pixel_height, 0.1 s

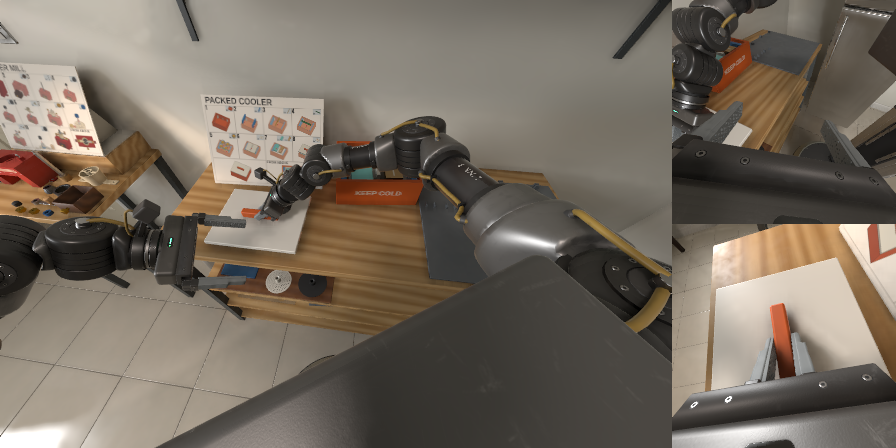R -244 551 468, -70 71 10, 14 0 99, 22. L -188 375 224, 87 43 23, 20 13 -97, 110. Base. Camera 599, 0 79 61, 100 0 0

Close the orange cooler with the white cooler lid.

R259208075500501501478 L238249225 B500500500
